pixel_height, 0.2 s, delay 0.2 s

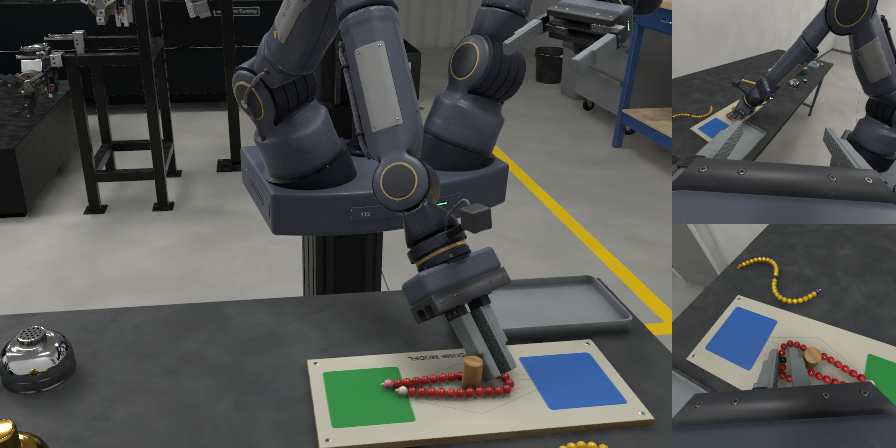R 175 448 598, 41 70 -58, -82 0 -58, 15. L 291 182 952, -77 36 -53, -57 -3 82, 110. Camera 474, 0 42 91, 100 0 0

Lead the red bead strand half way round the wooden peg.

R495359031 L543053292500500500500
